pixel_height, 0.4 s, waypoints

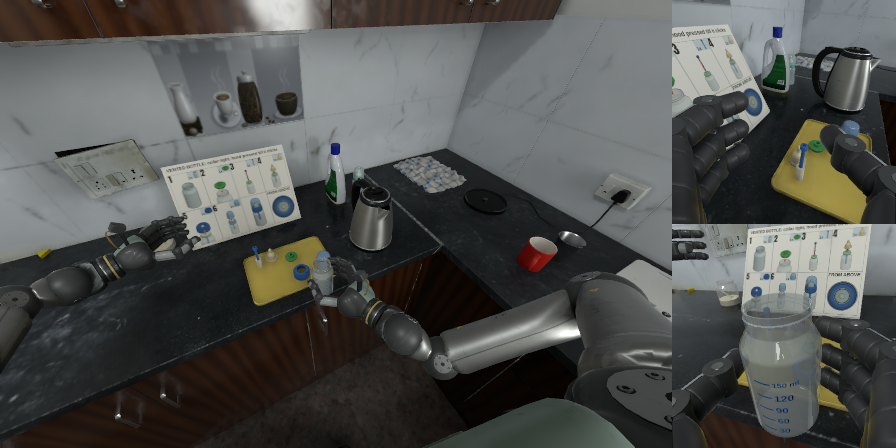R -29 530 391, -72 9 69, 69 0 73, 52, tips 0 -37 145, 23 32 146, 0 33 147, -23 33 146. L -388 459 469, 66 8 75, 75 1 -66, 55, tips 0 38 145, 23 -35 147, 0 -35 147, -23 -35 147. Base. Head -17 42. Camera 693, 0 67 74, 100 0 0

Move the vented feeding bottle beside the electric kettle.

R323274162500500500485t500510498i500496499m500495499r500495499 L186232234500500500499t500500500i500500500m500500500r500500500 B573419396 E501500
